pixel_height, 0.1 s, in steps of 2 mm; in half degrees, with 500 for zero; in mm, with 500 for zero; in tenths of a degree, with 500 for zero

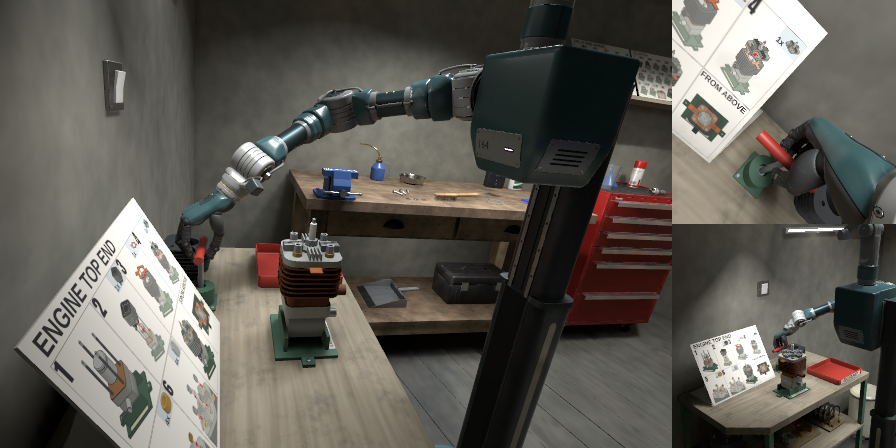R -248 342 755, 0 100 0, -91 0 -42, 18, tips 15 30 124, 21 63 126, 4 62 125, -12 63 122, -28 64 109. Base. Camera 1265, 4 30 95, 99 -12 0

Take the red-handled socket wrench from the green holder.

R200253461500500500492t500504500i500495500m500495500r500495500l500495500
